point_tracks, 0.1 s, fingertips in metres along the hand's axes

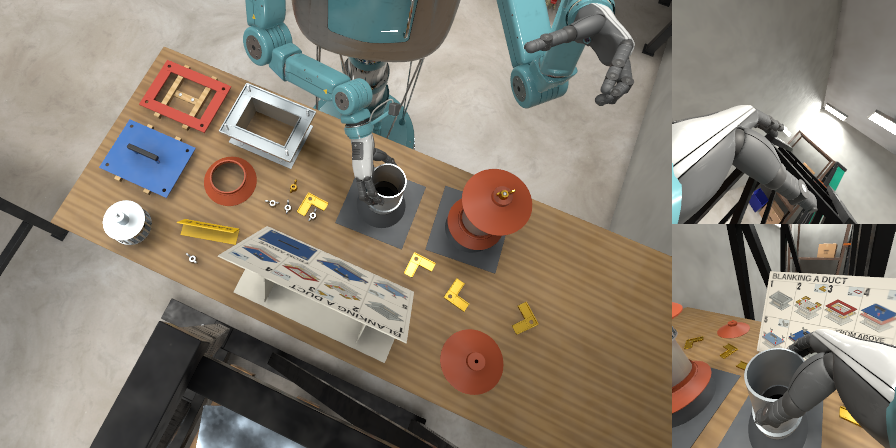R 118 -97 1165, 58 45 68, -39 88 -25, 82, tips 15 -3 124, 21 95 125, 4 95 125. L 310 -208 648, -78 55 -30, -62 -65 44, 96, tips 15 12 123, 21 -106 124, 4 -106 125. Base. Camera 1251, 1 -28 -96
0: (356.9, 155.0, 1.083)
1: (392.2, 164.1, 1.177)
2: (376.5, 201.1, 1.152)
3 thumb: (0.015, -0.003, 0.124)
4 index: (0.021, 0.095, 0.125)
5 middle: (0.004, 0.095, 0.125)
10: (622.5, 28.2, 0.685)
11: (533.1, 45.5, 0.674)
12: (606.0, 89.4, 0.623)
13 thumb: (0.015, 0.012, 0.123)
14 index: (0.021, -0.106, 0.124)
15 middle: (0.004, -0.106, 0.125)
base: (0.000, 0.000, 0.000)

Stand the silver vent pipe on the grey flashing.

0: (356.7, 154.5, 1.082)
1: (392.2, 163.2, 1.177)
2: (376.0, 201.2, 1.151)
4 index: (0.021, 0.096, 0.125)
5 middle: (0.004, 0.097, 0.125)
10: (622.4, 28.1, 0.685)
11: (533.0, 45.5, 0.674)
12: (605.8, 89.4, 0.623)
